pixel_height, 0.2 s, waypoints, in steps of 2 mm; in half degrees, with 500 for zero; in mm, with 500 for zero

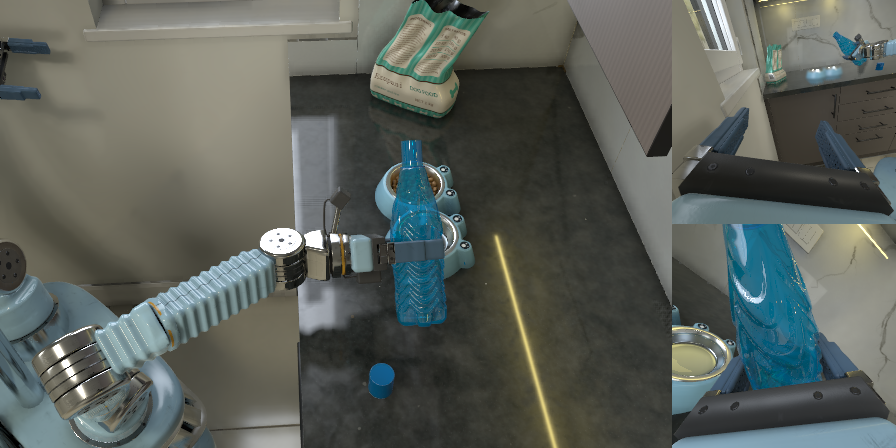R 148 830 651, 99 0 11, 8 -74 -67, 81. L -582 851 1106, 100 7 0, -2 32 -95, 94. Camera 1823, 1 77 64, 100 -1 0

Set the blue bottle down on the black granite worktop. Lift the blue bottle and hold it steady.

R402206512534496504490 L037069486500500500500
